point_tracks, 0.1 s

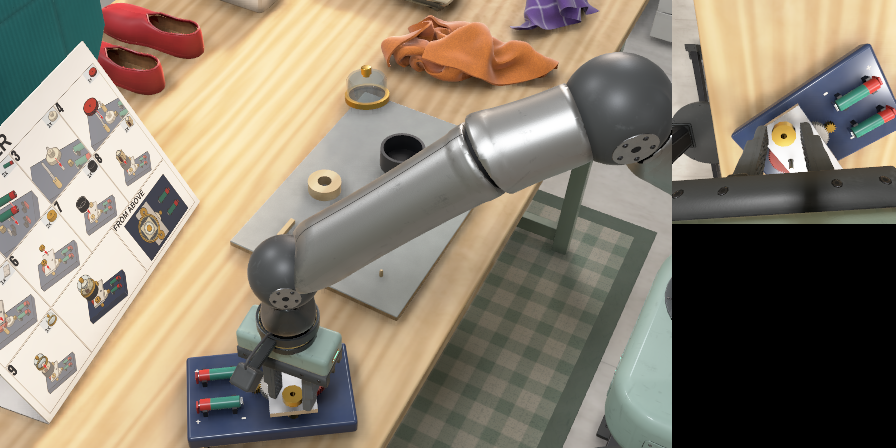R -52 203 1122, 0 69 73, -92 -28 27, 34. Base. Camera 1027, 0 -69 -73
0: (287.7, 331.4, 1.035)
1: (311.9, 399.2, 1.115)
2: (271.0, 384.3, 1.130)
base: (0.000, 0.000, 0.000)

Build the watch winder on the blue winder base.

0: (287.8, 331.1, 1.036)
1: (313.9, 389.8, 1.124)
2: (268.9, 392.9, 1.121)
